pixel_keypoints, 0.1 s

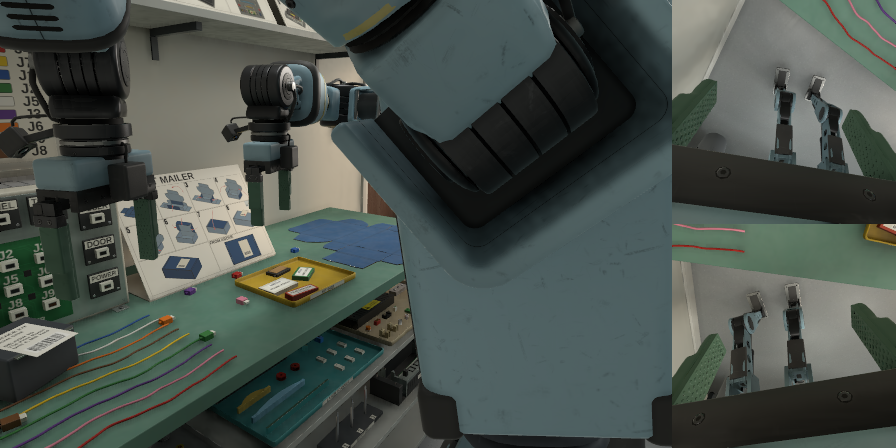R -112 -24 781, 0 97 26, 26 -25 93, 110. L -244 46 483, 0 97 26, 26 -25 93, 110. Base. Camera 441, 0 -97 -26

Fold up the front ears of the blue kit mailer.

R433375500 L263396500 B497488497
